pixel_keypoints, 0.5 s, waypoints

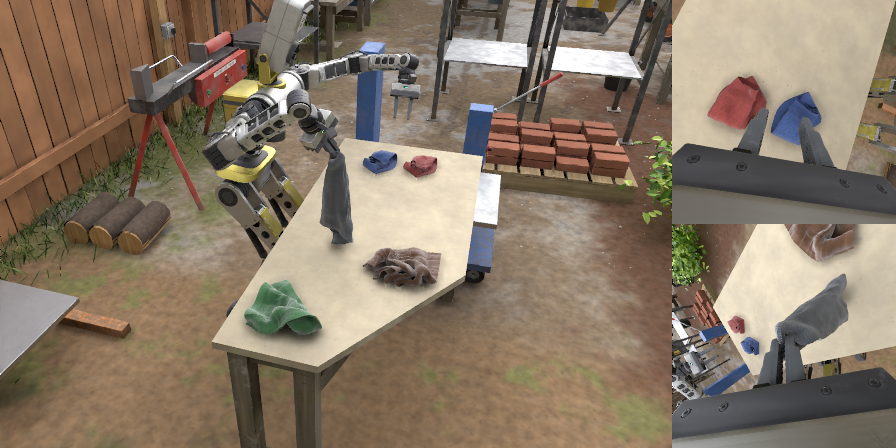R -5 -211 1560, 44 48 76, -50 83 -24, 5. L 258 -425 2118, -12 99 8, -99 -13 6, 40. Base. Camera 1803, 1 -83 -56

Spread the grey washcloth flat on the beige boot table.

R496317504518347503516354505 L566289501554333499569336495
